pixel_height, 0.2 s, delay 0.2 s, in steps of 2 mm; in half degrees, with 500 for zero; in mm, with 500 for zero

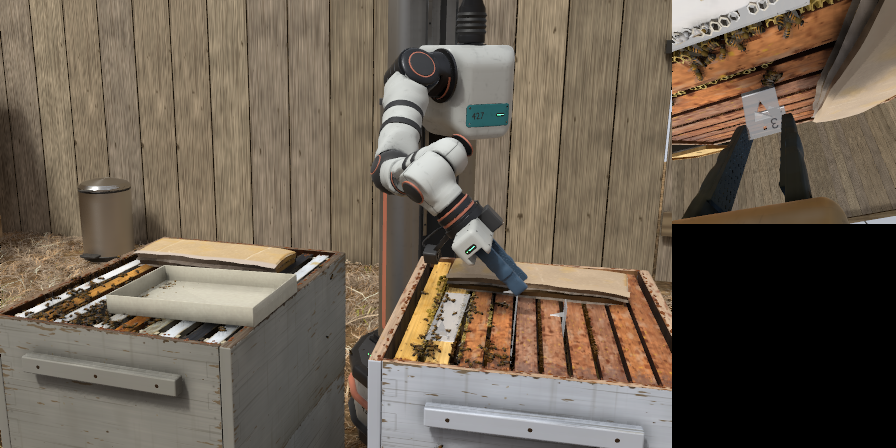R 282 344 1084, 68 71 -17, 25 0 97, 39. Camera 987, 0 23 97, 100 0 0

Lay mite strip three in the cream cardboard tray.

R521233357500500500491
